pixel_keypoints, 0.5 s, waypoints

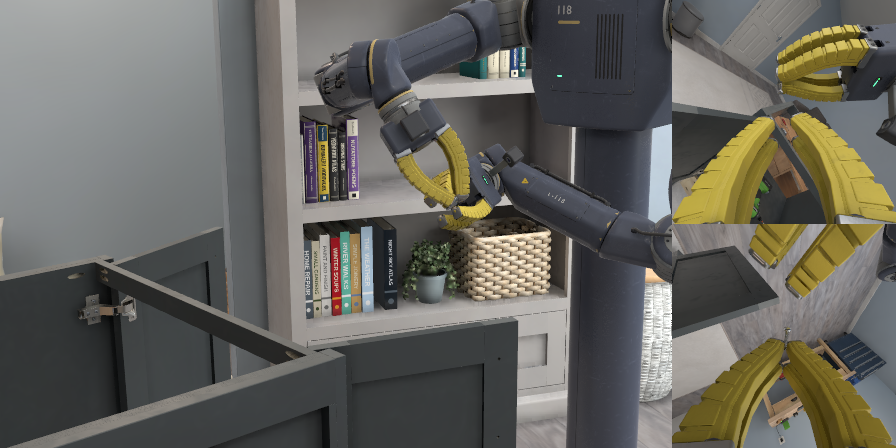R 183 -34 1487, 52 85 -9, 85 -52 2, 0. L 172 -26 1576, -47 27 -84, -52 -85 2, 17. Camera 1341, -3 -97 -23

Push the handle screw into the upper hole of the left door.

R579366507614472506627458506 L634446496602461495612486496
